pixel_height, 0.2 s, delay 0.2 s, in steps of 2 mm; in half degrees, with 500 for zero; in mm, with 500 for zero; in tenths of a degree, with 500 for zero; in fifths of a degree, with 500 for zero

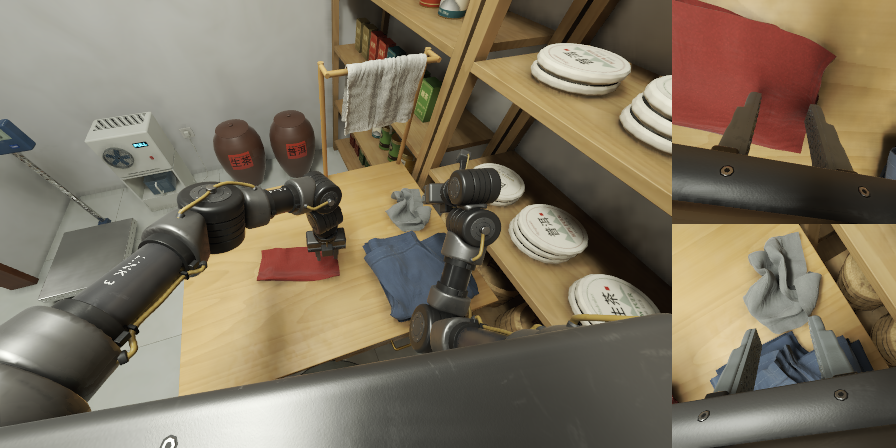R 279 525 465, 4 82 58, 100 -3 -2, 45. L -29 706 380, 0 100 0, 99 0 13, 42. Base. Head -9 54. Camera 1546, 0 81 58, 100 0 0

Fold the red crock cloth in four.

R434198510 L326257411501500500500 B500500500 E499500
